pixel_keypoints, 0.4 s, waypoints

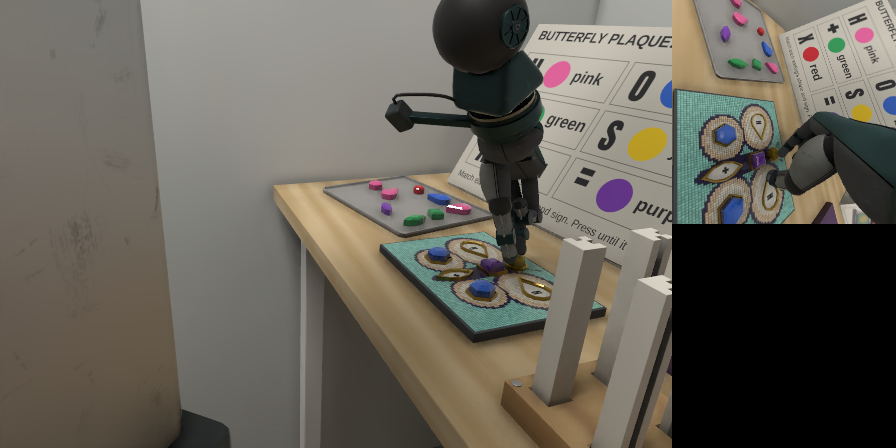R 191 23 549, 10 99 12, 57 -15 81, 12, tips 15 27 124, 16 66 125, 6 43 74. Base. Camera 262, 3 -93 -37

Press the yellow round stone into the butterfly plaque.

R668381509669554505679543511t500500500i499501501m500500500 B500500500
